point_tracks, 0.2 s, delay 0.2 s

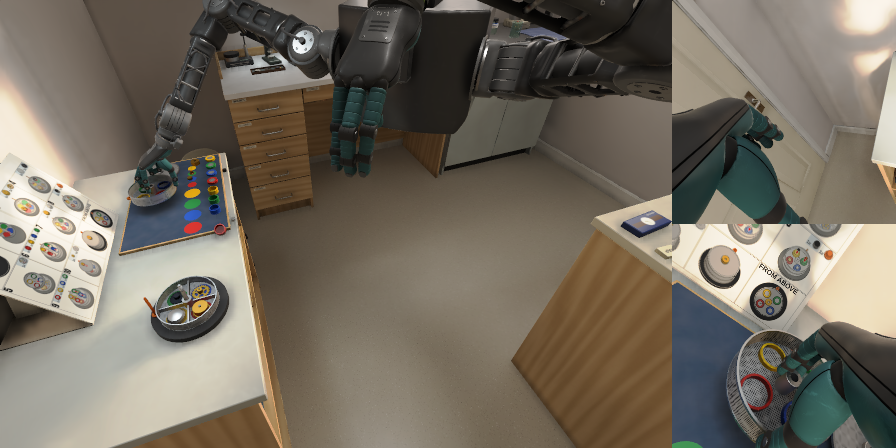R -557 -126 1077, 3 75 66, -95 22 -21, 68, tips 16 8 125, 24 89 129, 5 93 126, -10 40 59. L 31 -105 414, 4 74 67, 42 -62 66, 96, tips 15 12 123, 21 -106 124, 4 -106 125, -13 -107 122. Base. Camera 1537, -4 -74 -67
0: (145.9, 150.3, 0.998)
1: (175.5, 181.0, 1.087)
2: (146.1, 186.5, 1.068)
3: (0.016, 0.008, 0.125)
4: (0.024, 0.089, 0.129)
5: (0.005, 0.093, 0.126)
6: (-0.010, 0.040, 0.059)
10: (361.6, 27.5, 0.334)
11: (376.4, 118.5, 0.453)
12: (340.9, 161.2, 0.376)
13: (0.015, 0.012, 0.123)
14: (0.021, -0.106, 0.124)
15: (0.004, -0.106, 0.125)
16: (-0.013, -0.107, 0.122)
base: (0.000, 0.000, 0.000)

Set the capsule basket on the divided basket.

0: (148.3, 157.5, 0.923)
1: (177.2, 190.3, 1.010)
2: (150.8, 195.3, 0.994)
3: (0.016, 0.037, 0.121)
4: (0.022, 0.085, 0.129)
5: (0.006, 0.070, 0.122)
6: (-0.010, 0.041, 0.057)
10: (361.4, 27.1, 0.334)
11: (376.2, 118.3, 0.452)
12: (340.7, 160.9, 0.375)
